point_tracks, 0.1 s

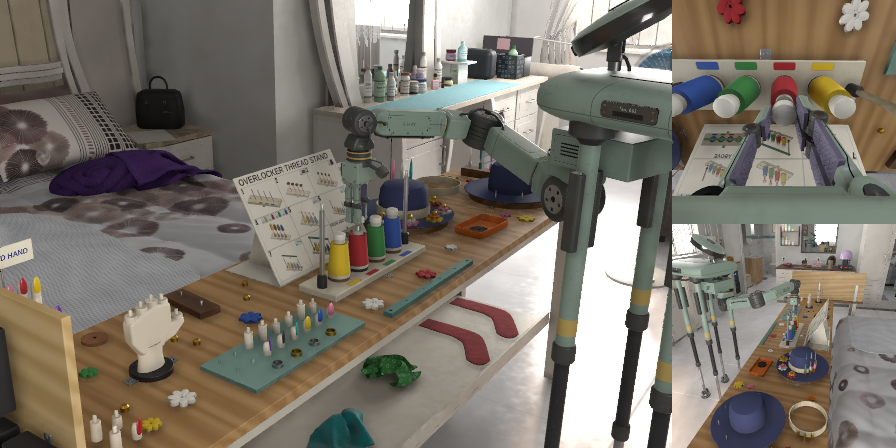R 58 -24 1988, 0 95 32, -59 26 -77, 30. Base. Camera 786, 0 -95 -32
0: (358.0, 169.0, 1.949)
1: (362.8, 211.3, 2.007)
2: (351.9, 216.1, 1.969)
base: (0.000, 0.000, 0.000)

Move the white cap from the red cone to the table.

0: (363.0, 165.6, 1.938)
1: (366.7, 208.7, 1.993)
2: (358.1, 212.6, 1.962)
